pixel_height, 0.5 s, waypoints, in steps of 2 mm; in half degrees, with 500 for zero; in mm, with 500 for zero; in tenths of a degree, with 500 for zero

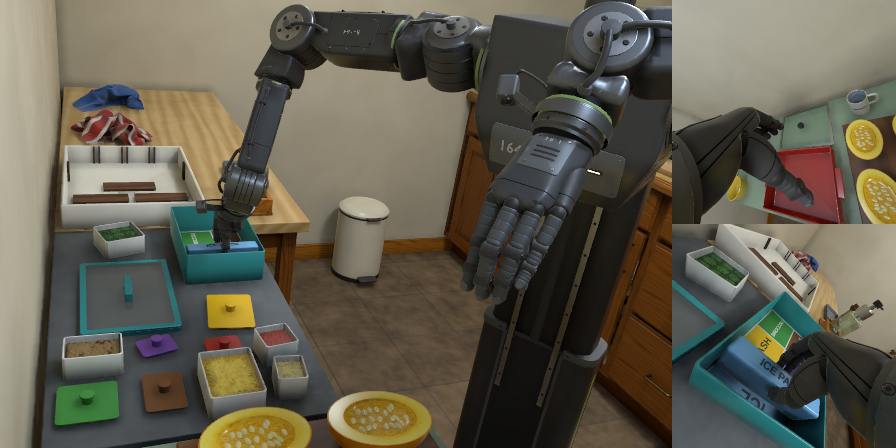R -164 591 1179, -1 100 2, -35 -2 94, 23, tips 12 20 104, 19 55 105, 5 55 105, -9 36 47, -18 35 43. L 172 235 492, 0 100 0, 62 0 79, 81, tips 13 10 103, 18 -89 104, 3 -90 105, -11 -90 102, -24 -88 86. Base. Camera 1511, 5 40 92, 99 -12 0

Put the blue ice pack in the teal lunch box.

R222246458500500500485t502521494i499490497m500489496r500500500l500500500 L499263638 B500500500
